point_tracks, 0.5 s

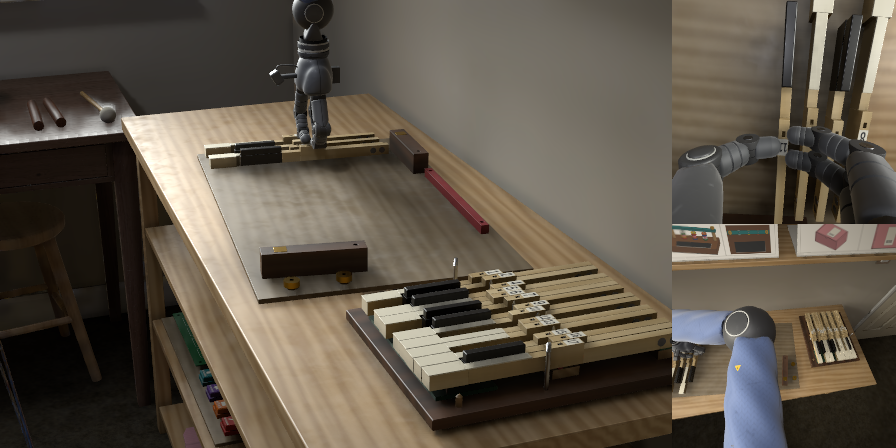R -41 -154 2181, 1 93 37, -24 -36 90, 5, tips 0 -15 159, 15 12 160, -15 12 160. Base. Camera 714, -1 -93 -37
0: (313.1, 83.7, 2.136)
1: (315.3, 145.6, 2.170)
2: (312.5, 141.8, 2.193)
3: (0.000, -0.015, 0.159)
4: (0.015, 0.012, 0.160)
5: (-0.015, 0.012, 0.160)
base: (0.000, 0.000, 0.000)

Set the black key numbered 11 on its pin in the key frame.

0: (318.4, 65.4, 2.059)
1: (320.3, 129.6, 2.095)
2: (317.9, 126.5, 2.113)
3: (0.000, -0.008, 0.154)
4: (0.015, 0.006, 0.157)
5: (-0.015, 0.006, 0.157)
